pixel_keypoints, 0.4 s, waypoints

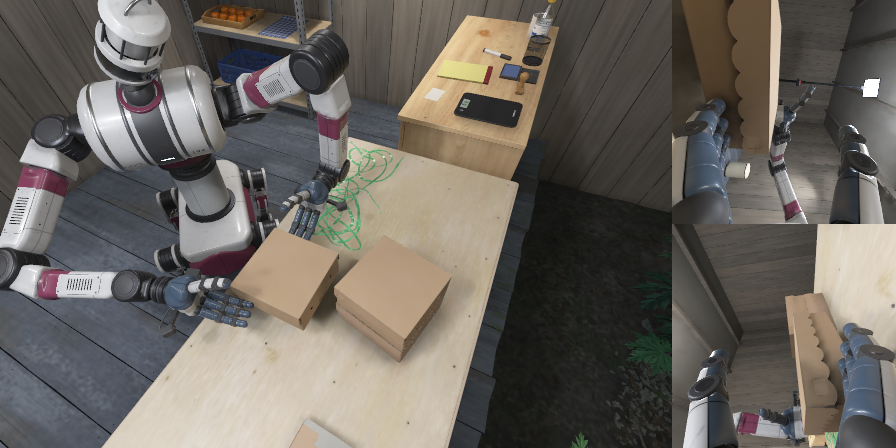R -215 161 739, 98 10 -16, 7 61 79, 126, tips 0 -75 145, 23 74 147, 0 74 147, -23 74 147. L -112 5 861, -46 71 -54, -5 -63 -78, 126, tips 0 75 145, 23 -73 147, 0 -73 147, -23 -73 147. Camera 806, -5 -64 -76

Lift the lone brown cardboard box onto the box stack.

R335570417377550406402602423t500500500i500500500m500500500r500497501 L477422429446436420455498422t500499500i500504502m500502501r500501500
